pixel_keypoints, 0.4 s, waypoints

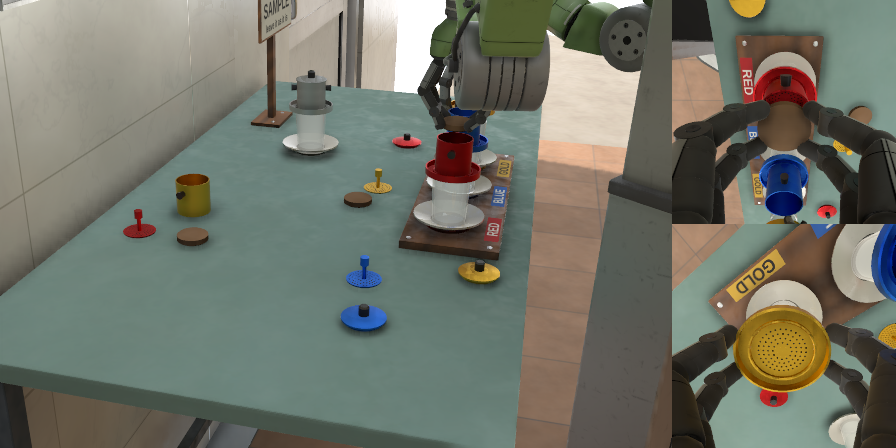R 246 -216 1513, -2 91 42, -74 27 -62, 71, tips 19 -45 147, 18 42 146, -18 42 147, -18 -45 147. L 181 -157 1243, -2 91 42, -97 -12 23, 26, tips 19 23 146, 18 -19 145, -18 -22 146, -18 20 145. Base. Camera 557, 2 -91 -42

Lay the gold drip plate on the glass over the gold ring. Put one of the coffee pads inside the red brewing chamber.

R639233503645325500620338506t500503499i500491499m500491499r500512499 L625233503609351502629353504t499493498i501502499m500508498r501496499 B500500500
